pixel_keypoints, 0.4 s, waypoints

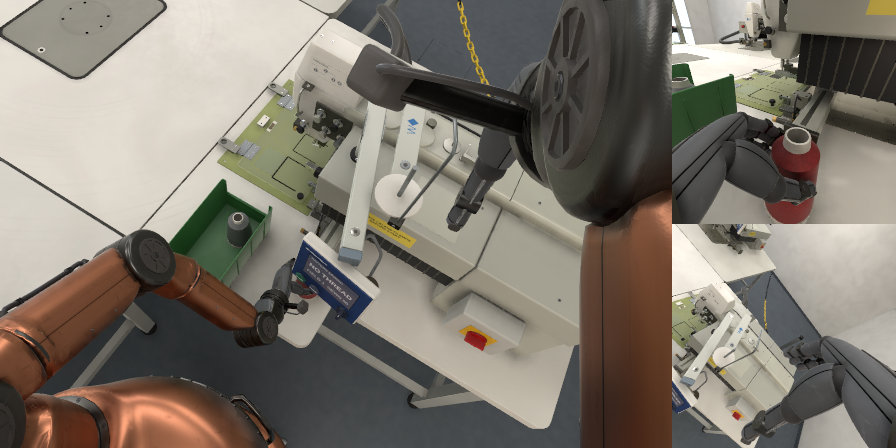R 107 -42 321, -15 41 90, 49 -76 43, 81, tips 13 -10 103, 18 89 104, 3 90 105, -11 90 102. L -66 129 1085, 65 7 76, 31 88 -35, 49, tips 13 -6 105, 17 -67 105, 3 -68 106, -10 -67 102. Camera 1121, 15 -41 -90

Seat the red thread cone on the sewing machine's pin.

R759212500 L435579497475592501469563495t501471495i500516498m500509499r500506499
